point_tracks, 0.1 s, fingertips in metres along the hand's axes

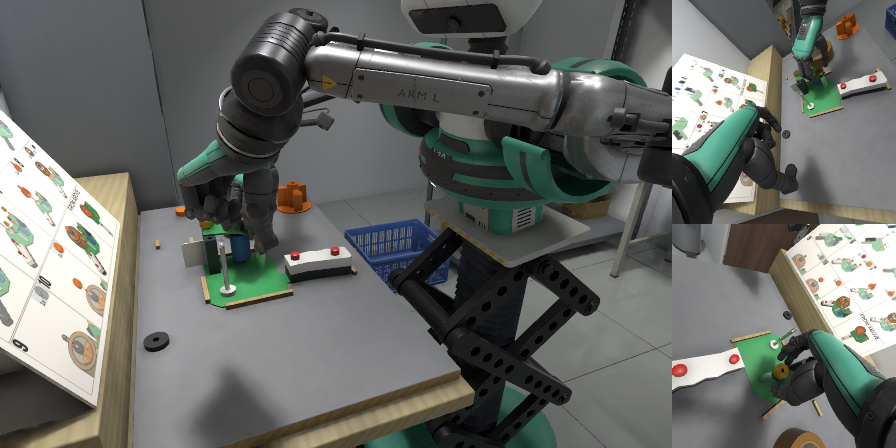R -135 -4 766, 0 90 43, -53 37 -77, 35, tips 15 21 124, 24 72 125, 6 72 125, -10 41 66, -22 40 59. L -103 17 492, 0 90 44, 67 33 -67, 37, tips 15 -11 113, 15 -83 114, 7 -44 74, -10 -40 66, -21 -39 60. Base. Camera 440, -1 -90 -43
0: (252.0, 154.0, 0.714)
1: (268.1, 214.9, 0.787)
2: (247.2, 226.5, 0.745)
3 thumb: (0.015, 0.021, 0.124)
4 index: (0.024, 0.072, 0.125)
5 middle: (0.006, 0.072, 0.125)
6 ring: (-0.010, 0.041, 0.066)
7 little: (-0.022, 0.040, 0.059)
10: (232.1, 131.9, 0.439)
11: (256.9, 247.1, 0.473)
12: (229.8, 229.2, 0.511)
13 thumb: (0.015, -0.011, 0.113)
14 index: (0.015, -0.083, 0.114)
15 middle: (0.007, -0.044, 0.074)
16 ring: (-0.010, -0.040, 0.066)
17 little: (-0.021, -0.039, 0.060)
base: (0.000, 0.000, 0.000)

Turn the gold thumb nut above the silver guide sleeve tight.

0: (250.9, 154.0, 0.715)
1: (262.7, 214.5, 0.790)
2: (250.9, 227.4, 0.742)
3 thumb: (0.014, 0.021, 0.124)
4 index: (0.024, 0.071, 0.125)
6 ring: (-0.010, 0.040, 0.065)
10: (231.9, 132.1, 0.439)
11: (256.8, 247.3, 0.472)
12: (229.7, 229.5, 0.510)
13 thumb: (0.014, -0.011, 0.113)
15 middle: (0.007, -0.044, 0.075)
16 ring: (-0.010, -0.040, 0.065)
17 little: (-0.021, -0.039, 0.059)
